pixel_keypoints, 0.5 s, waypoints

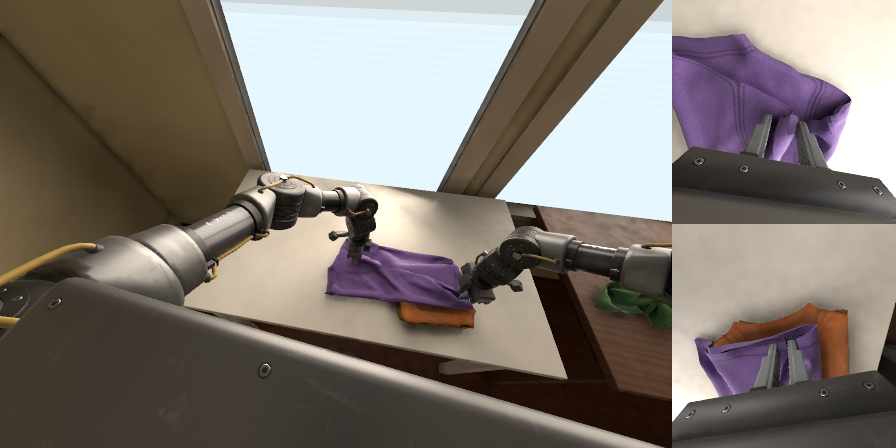R 409 226 732, -1 58 81, -5 81 -58, 13. L 74 119 846, 0 59 81, 26 -78 56, 35. Base. Head 14 54. Camera 787, 0 -58 -81

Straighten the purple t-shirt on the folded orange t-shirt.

R643581500624597496625608503 L521520500520540495518553505 B500500500
